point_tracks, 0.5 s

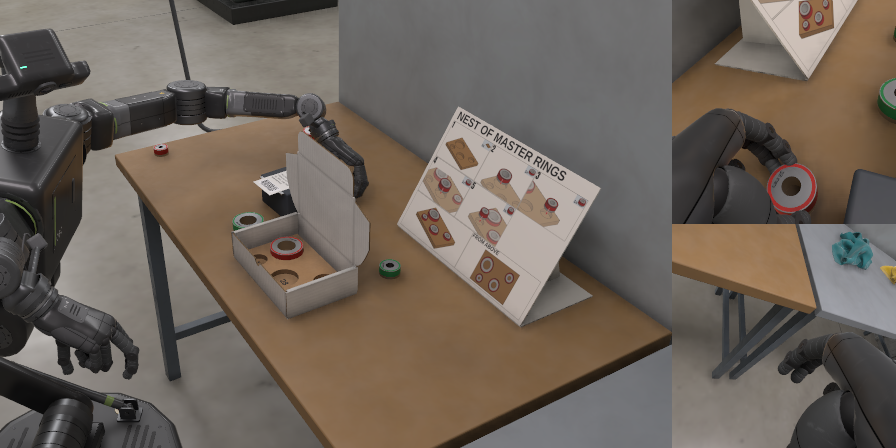R -360 216 1197, 0 84 54, 100 0 0, 76, tips 15 1 124, 24 92 126, 6 92 126, -10 40 66, -22 40 59. L 18 -72 1908, -10 98 14, -97 -13 22, 37, tips 15 -18 124, 24 -70 126, 6 -70 125, -10 -41 64, -21 -39 58. Base. Camera 981, 0 -84 -54
0: (84.0, 303.3, 1.133)
1: (65.6, 365.9, 1.197)
2: (128.8, 366.0, 1.197)
3: (0.015, 0.001, 0.124)
4: (0.024, 0.092, 0.126)
5: (0.006, 0.092, 0.126)
6: (-0.010, 0.040, 0.066)
7: (-0.022, 0.040, 0.059)
10: (347.6, 143.3, 1.891)
11: (331.2, 191.6, 1.914)
12: (354.1, 194.4, 1.901)
13: (0.015, -0.018, 0.124)
14: (0.024, -0.070, 0.126)
15: (0.006, -0.070, 0.125)
16: (-0.010, -0.041, 0.064)
17: (-0.021, -0.039, 0.058)
base: (0.000, 0.000, 0.000)

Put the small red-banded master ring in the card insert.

0: (84.2, 303.3, 1.133)
1: (65.8, 365.9, 1.197)
2: (129.2, 366.0, 1.197)
4: (0.023, 0.092, 0.125)
7: (-0.021, 0.040, 0.058)
10: (346.4, 125.3, 1.869)
11: (333.1, 174.9, 1.890)
12: (350.3, 176.8, 1.881)
13: (0.017, -0.036, 0.120)
14: (0.023, -0.061, 0.124)
15: (0.005, -0.062, 0.122)
16: (-0.010, -0.041, 0.059)
17: (-0.021, -0.039, 0.055)
